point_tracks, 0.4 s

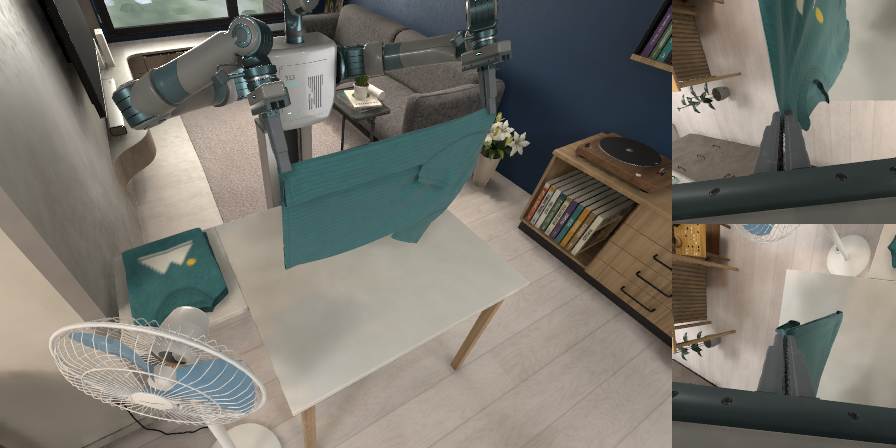R -113 -126 764, 21 93 30, -43 -19 88, 4. L 437 -325 989, 21 93 30, -43 -18 88, 4. Base. Camera 968, 3 -72 -70
0: (268.7, 109.3, 0.727)
1: (285.0, 165.7, 0.753)
2: (281.7, 165.2, 0.774)
10: (484.8, 63.9, 0.954)
11: (485.0, 109.4, 1.000)
12: (491.9, 108.5, 0.979)
base: (0.000, 0.000, 0.000)

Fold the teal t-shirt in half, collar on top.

0: (275.5, 111.9, 0.691)
1: (293.0, 170.9, 0.712)
2: (290.0, 171.0, 0.730)
10: (498.5, 64.0, 0.919)
11: (500.6, 110.9, 0.958)
12: (507.4, 109.6, 0.938)
base: (0.000, 0.000, 0.001)
